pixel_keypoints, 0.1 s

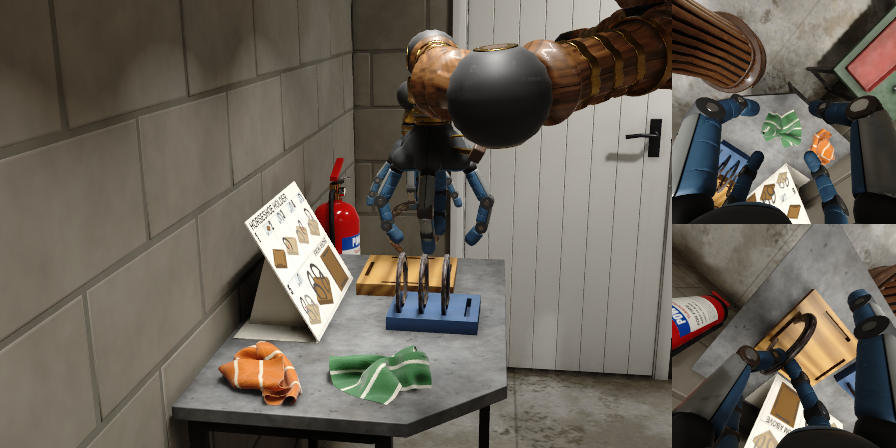R 206 -60 2118, 3 97 26, -19 26 -95, 2, tips 0 -9 178, 119 0 176, 0 13 178, -115 0 177. L 159 16 1286, 4 97 23, -25 23 -94, 100, tips 0 60 179, 59 0 179, 0 -60 179, -59 0 179. Base. Camera 682, -3 -97 -26

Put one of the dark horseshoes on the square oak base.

R574401501575465500575467503t500524483i500500500m500463471r500500500 L595404500591528498601500502t500500500i501500500m500500500r499500500 B500500500
